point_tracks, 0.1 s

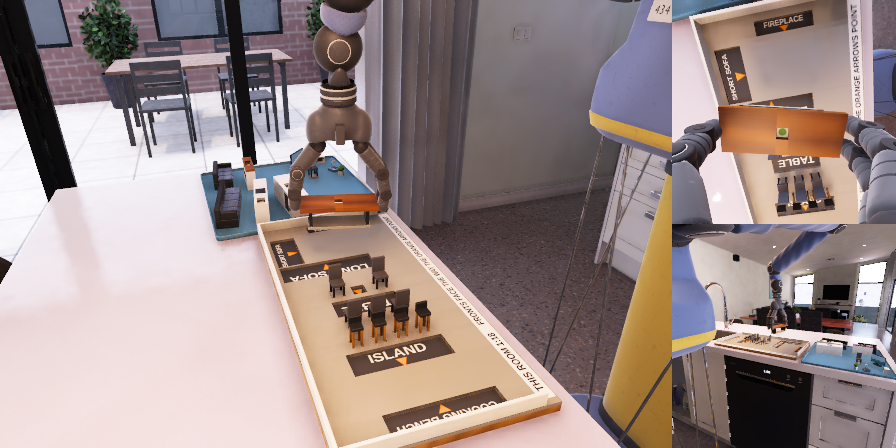R 7 -46 887, 1 87 50, 100 -4 4, 137, tips 0 -82 177, 15 77 178, -15 77 178. Base. Camera 515, -3 -89 -45
0: (337.9, 134.8, 0.827)
1: (295.6, 199.2, 0.884)
2: (381.3, 196.2, 0.890)
3: (0.000, -0.082, 0.177)
4: (0.015, 0.077, 0.178)
5: (-0.015, 0.077, 0.178)
base: (0.000, 0.000, 0.000)

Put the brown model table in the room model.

0: (350.1, 144.5, 0.780)
1: (308.8, 213.4, 0.831)
2: (389.8, 207.4, 0.848)
3: (0.000, -0.062, 0.180)
4: (0.015, 0.063, 0.181)
5: (-0.015, 0.062, 0.181)
